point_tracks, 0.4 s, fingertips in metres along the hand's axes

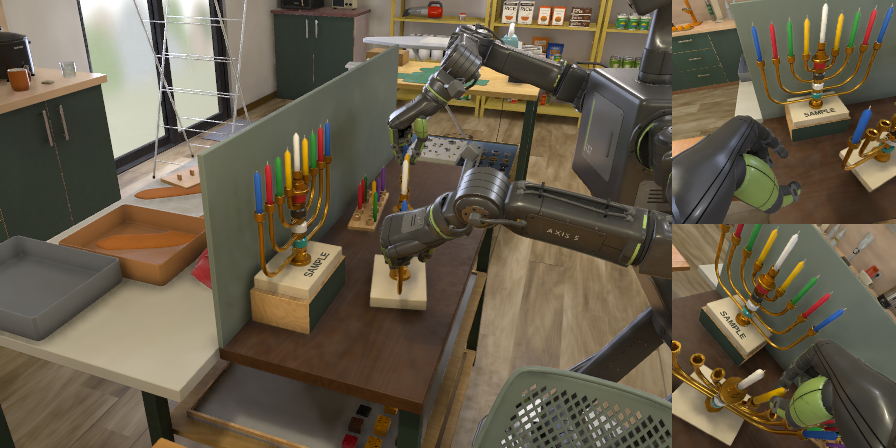R 150 -140 1229, 3 89 45, -100 -1 7, 1, tips 16 34 124, 17 56 125, 7 45 63, -11 43 56, -22 42 51. L 119 50 954, 12 55 83, 97 10 -21, 20, tips 15 -23 124, 15 -71 126, 7 -43 74, -10 -40 66, -22 -39 60. Base. Camera 1542, 0 -89 -45
0: (406.8, 102.3, 1.175)
1: (410.1, 157.6, 1.229)
2: (400.2, 157.7, 1.230)
3 thumb: (0.016, 0.034, 0.124)
4 index: (0.017, 0.056, 0.125)
5 middle: (0.007, 0.045, 0.063)
6 ring: (-0.011, 0.043, 0.056)
7 little: (-0.022, 0.042, 0.051)
10: (405.2, 211.9, 0.855)
11: (418.5, 254.3, 0.950)
12: (394.7, 251.6, 0.958)
13 thumb: (0.015, -0.023, 0.124)
14 index: (0.015, -0.071, 0.126)
15 middle: (0.007, -0.043, 0.074)
16 ring: (-0.010, -0.040, 0.066)
17 little: (-0.022, -0.039, 0.060)
base: (0.000, 0.000, 0.000)

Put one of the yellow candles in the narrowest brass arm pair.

0: (407.1, 108.5, 1.182)
1: (409.8, 163.3, 1.236)
2: (400.3, 163.3, 1.237)
3 thumb: (0.018, 0.045, 0.121)
4 index: (0.018, 0.045, 0.122)
5 middle: (0.007, 0.044, 0.063)
10: (405.3, 211.5, 0.856)
11: (418.4, 254.0, 0.951)
12: (394.8, 251.3, 0.959)
14 index: (0.015, -0.071, 0.125)
15 middle: (0.007, -0.044, 0.074)
16 ring: (-0.010, -0.040, 0.065)
17 little: (-0.021, -0.039, 0.060)
